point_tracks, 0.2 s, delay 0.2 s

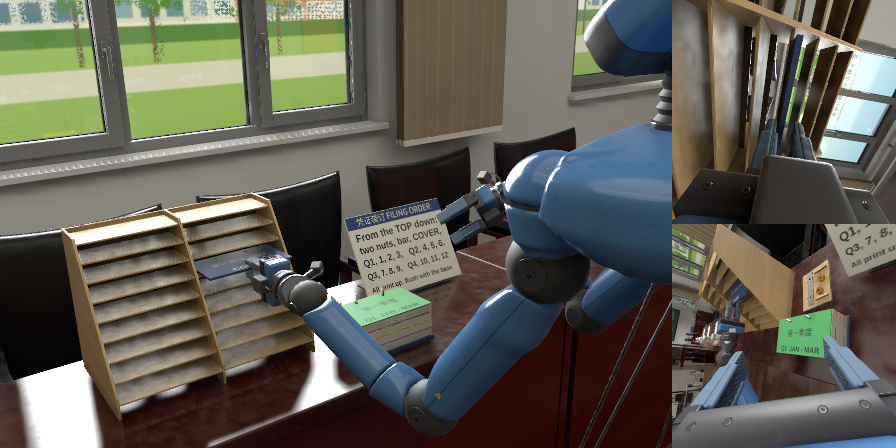R 266 9 1545, -84 52 17, 44 47 77, 94. L -186 99 1483, -59 -23 77, -3 -95 -30, 20. Base. Camera 1509, -3 -95 -30
0: (494.3, 200.2, 1.525)
1: (441.3, 215.4, 1.501)
2: (456.3, 238.1, 1.589)
10: (280.3, 282.9, 1.390)
11: (251.6, 258.6, 1.477)
12: (252.7, 275.3, 1.489)
base: (0.000, 0.000, 0.000)

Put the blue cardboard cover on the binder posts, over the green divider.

0: (494.3, 200.2, 1.525)
1: (441.3, 215.4, 1.501)
2: (456.4, 238.1, 1.588)
10: (276.4, 280.6, 1.403)
11: (248.1, 256.8, 1.490)
12: (249.3, 273.4, 1.502)
